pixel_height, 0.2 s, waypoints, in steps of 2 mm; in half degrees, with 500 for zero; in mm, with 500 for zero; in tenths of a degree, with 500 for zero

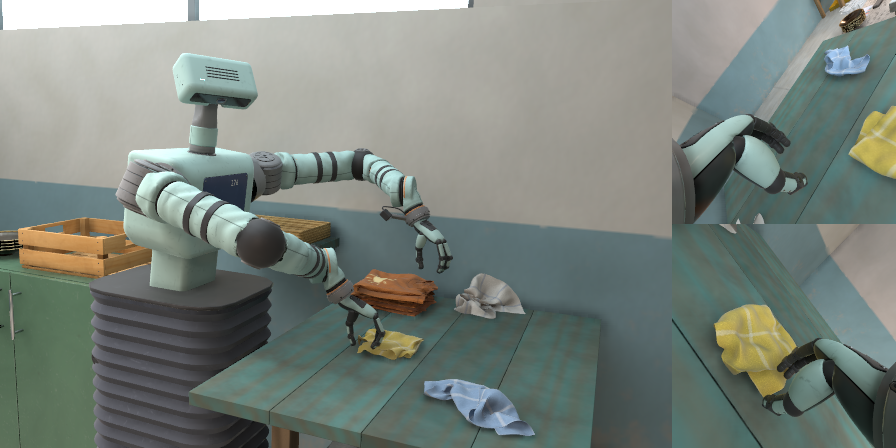R 77 497 1368, 1 100 0, 98 -1 -22, 35, tips 13 16 104, 18 63 105, 3 63 105. L 242 346 1496, 0 100 -1, -77 1 64, 40, tips 13 -13 104, 18 -65 105, 3 -65 105. Base. Camera 1324, 0 16 99, 100 -3 0

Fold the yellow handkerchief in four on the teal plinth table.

R363341413t500500500i500500500m500500500 L430266489500500500499t500501500i500500500m500500500 B500500500
